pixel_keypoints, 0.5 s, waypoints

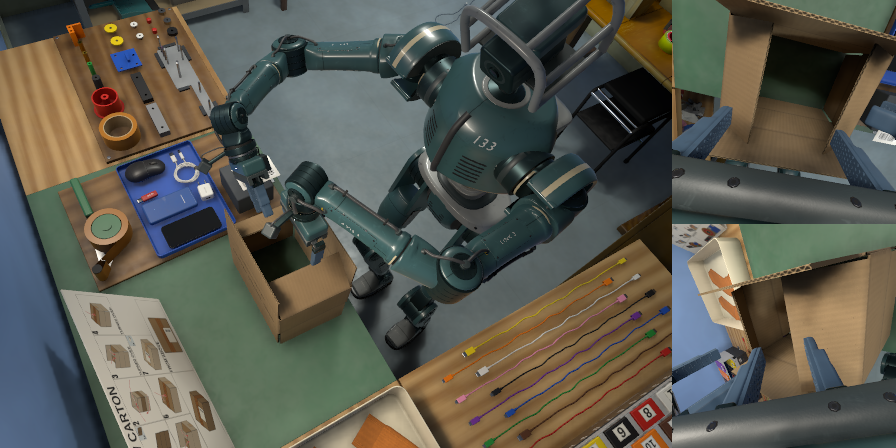R -162 -34 1126, 28 88 37, -45 -22 87, 44. L -73 28 1073, -10 48 87, -51 -78 37, 110. Base. Camera 1268, 11 -48 -87

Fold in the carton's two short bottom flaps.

R412429547438502521430501524 L468495546452500540479569542 B500500500
